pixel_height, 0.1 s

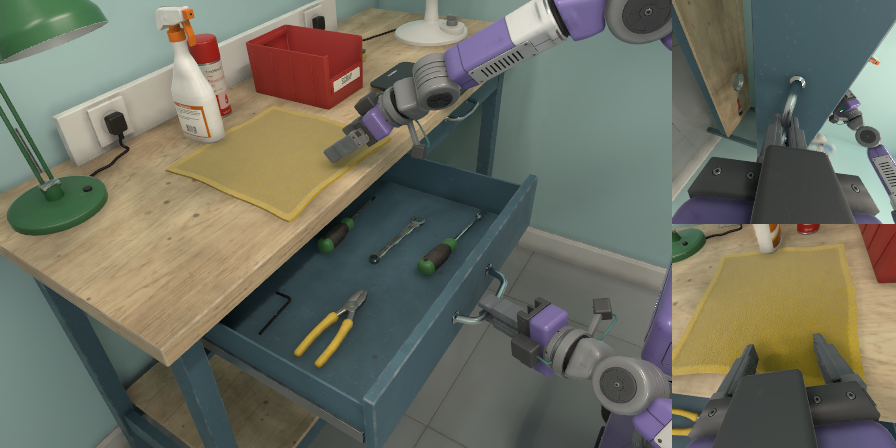R -25 485 894, -73 61 31, 39 0 92, 80. L 195 621 576, -56 19 81, -15 -98 12, 11. Camera 672, -5 60 80, 100 8 0

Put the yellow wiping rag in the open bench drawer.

R342144182 L491309049500501498489
